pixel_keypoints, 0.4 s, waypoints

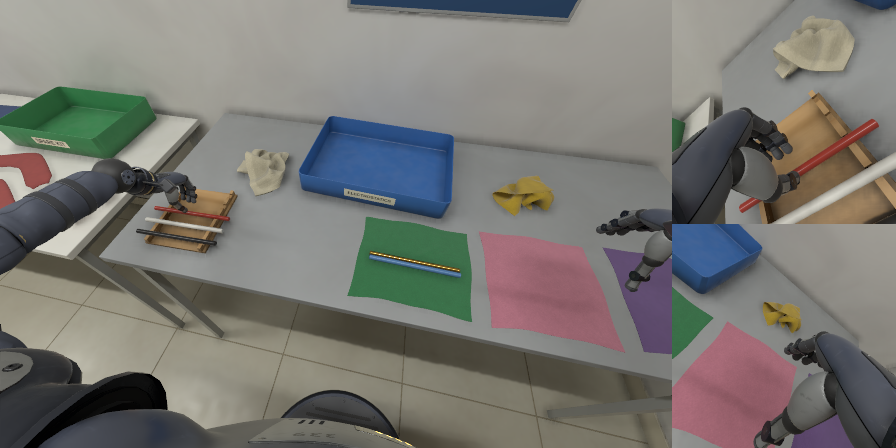R 505 55 484, 0 62 79, 22 -77 60, 96, tips 15 -12 123, 21 106 124, 4 106 125, -13 107 122, -28 104 102. L -430 -58 786, 0 62 79, -22 77 -60, 23, tips 15 -28 125, 21 -66 125, 4 -66 125, -12 -67 121, -28 -69 109. Base. Head 10 52. Camera 648, 0 -61 -79

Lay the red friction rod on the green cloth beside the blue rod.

R847479500 L339436537353490530362471536t500500500i500500500m500500500r500501500l500501500 B500500500 E500500
